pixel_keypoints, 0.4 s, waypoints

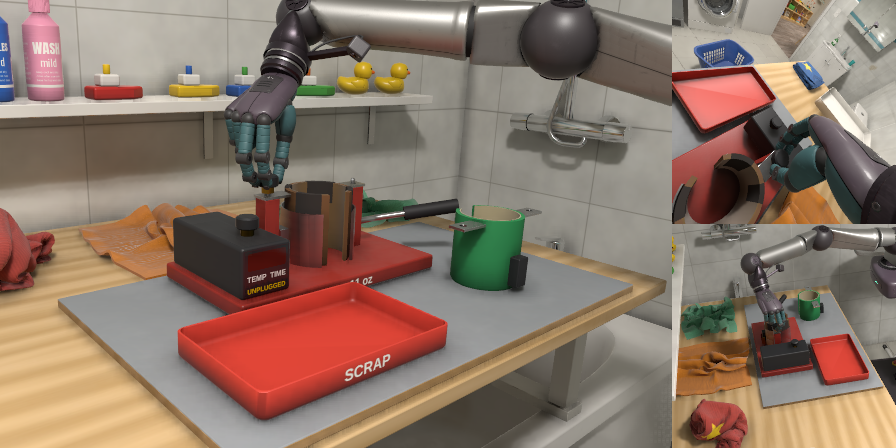R -91 -64 842, -4 96 27, -44 22 -87, 22, tips 18 28 124, 24 64 125, 6 65 125, -10 43 56, -22 42 51. Camera 324, 4 -96 -26

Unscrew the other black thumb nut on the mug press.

R431290501442423500418430501t500496500i500503500m500503500r500500500l500500500
